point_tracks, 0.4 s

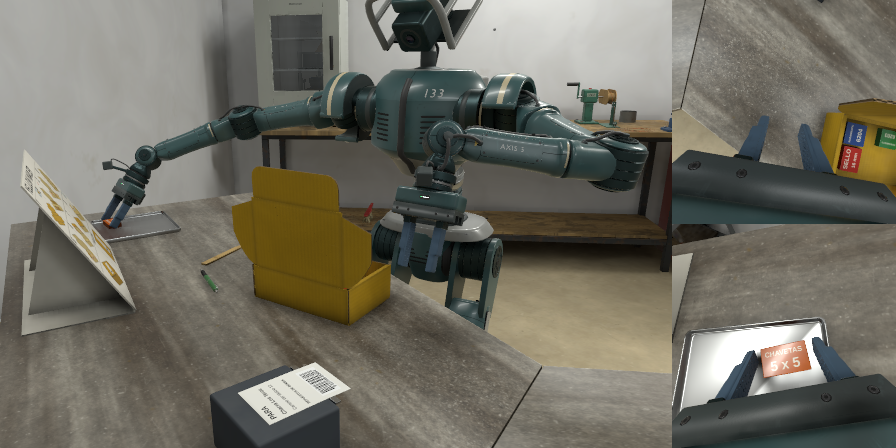R -641 -10 1571, -48 87 -13, -61 -22 76, 72. L 136 63 921, -21 98 -2, -82 -16 55, 40. Base. Camera 466, -1 -96 -30
0: (131.6, 183.2, 1.586)
1: (114.4, 223.0, 1.535)
2: (104.8, 216.1, 1.606)
10: (431.2, 190.8, 0.924)
11: (400.5, 257.5, 0.937)
12: (432.9, 264.7, 0.904)
base: (0.000, 0.000, 0.000)

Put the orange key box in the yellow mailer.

0: (131.5, 183.5, 1.587)
1: (112.8, 222.2, 1.547)
2: (106.3, 217.6, 1.595)
10: (431.0, 190.6, 0.924)
11: (400.3, 257.4, 0.938)
12: (432.7, 264.6, 0.905)
